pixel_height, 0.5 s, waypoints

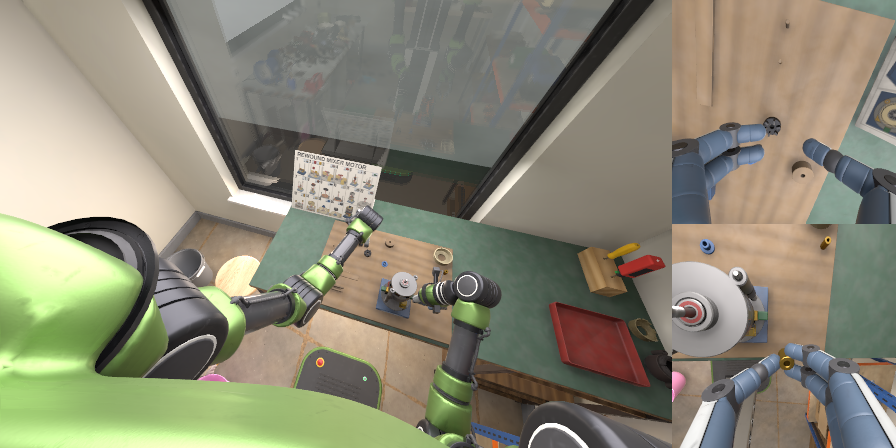R 302 752 205, 18 98 9, 97 -16 -16, 2, tips 0 -11 144, 12 9 146, -12 7 146. L 121 838 506, 0 100 -3, 17 3 98, 35, tips 0 27 130, 12 -26 131, -12 -26 131. Base. Camera 947, 0 82 57, 100 0 0

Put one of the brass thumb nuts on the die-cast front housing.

R397285238494499507498t500513494i500487494m500491496 L363237109500500500499t500500500i500500500m500500500 B500500500
